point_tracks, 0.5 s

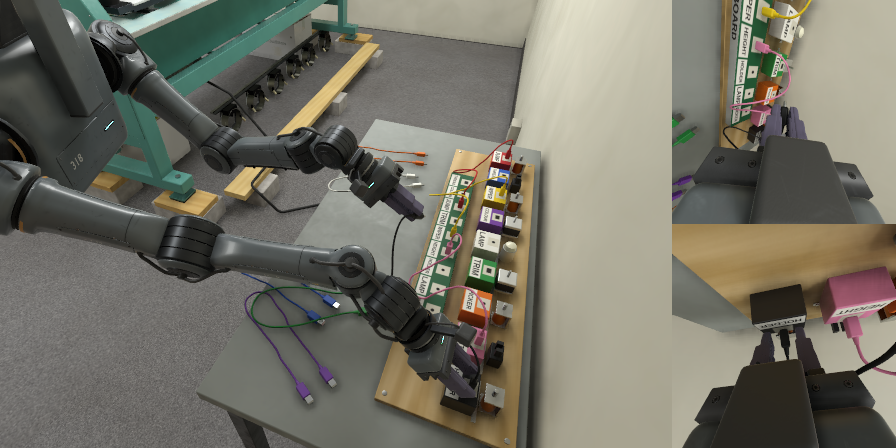R 224 267 672, 66 69 30, 38 -65 66, 33. L 162 -27 813, 78 61 15, 54 -54 -64, 12. Base. Camera 734, 0 -72 -69
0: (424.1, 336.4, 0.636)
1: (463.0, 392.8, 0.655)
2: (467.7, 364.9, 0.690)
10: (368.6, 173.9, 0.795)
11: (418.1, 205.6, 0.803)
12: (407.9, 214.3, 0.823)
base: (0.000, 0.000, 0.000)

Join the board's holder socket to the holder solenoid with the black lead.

0: (416.8, 329.2, 0.633)
1: (456.4, 386.1, 0.651)
2: (461.2, 358.3, 0.687)
10: (368.6, 173.9, 0.795)
11: (416.2, 207.2, 0.807)
12: (409.8, 212.7, 0.820)
